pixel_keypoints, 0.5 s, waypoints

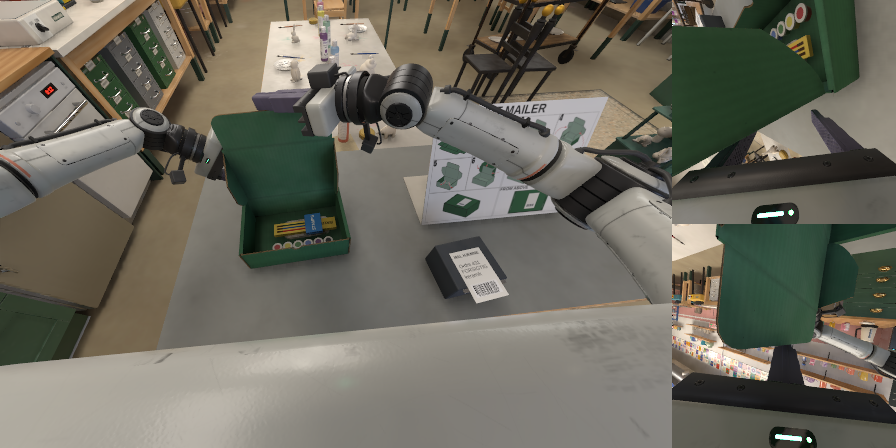R -135 -224 410, -89 -21 41, -41 77 -49, 0. L -172 -125 600, 75 24 61, -65 40 65, 100. Base. Head -5 57. Camera 547, 0 -54 -84

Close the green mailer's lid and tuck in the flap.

R491400507433360440425374432 L402407484437451487460415485 B500500500
